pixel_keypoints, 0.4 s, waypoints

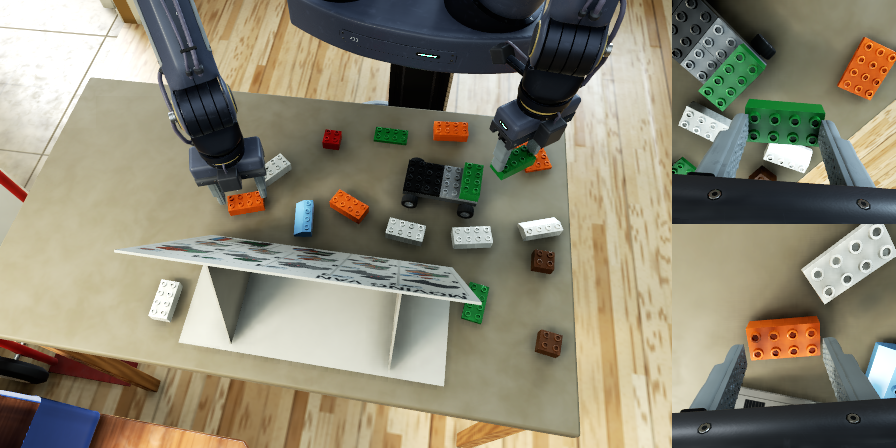R -165 -54 860, 5 47 88, 99 -17 3, 62. L 287 -111 782, 5 47 88, 89 -42 17, 57. Base. Camera 773, -5 -46 -88

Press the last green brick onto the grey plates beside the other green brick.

R388392500 L658311491650368500631411486 B500500500
